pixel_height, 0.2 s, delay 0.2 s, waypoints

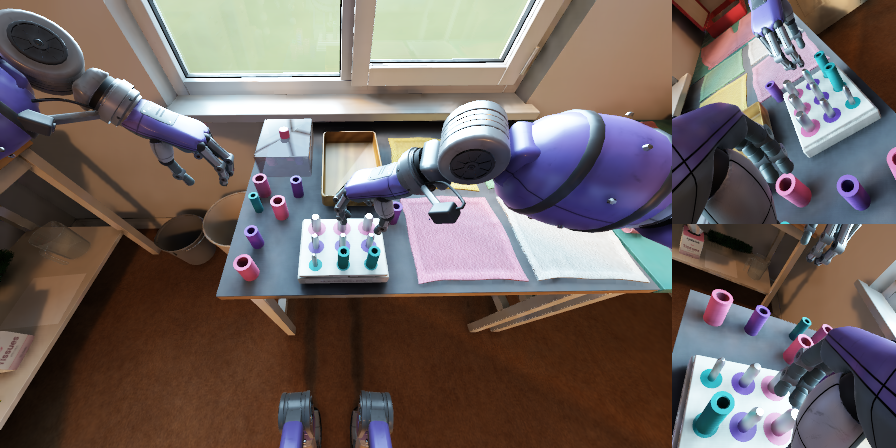R 49 349 247, -2 100 -2, -90 -1 43, 51, tips 15 14 125, 24 80 125, 6 80 125, -10 40 66. L -249 301 318, 0 100 0, -99 0 -10, 49, tips 15 -15 124, 23 -79 125, 6 -79 125, -10 -40 66. Base. Head 0 55. Camera 494, 0 82 57, 100 0 0

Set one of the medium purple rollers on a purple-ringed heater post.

R386197145501493499499t500500500i500500500m500499500r500500500 L205177193500500500499t500500500i500500500m500500500r500500499 B500500500 E499500
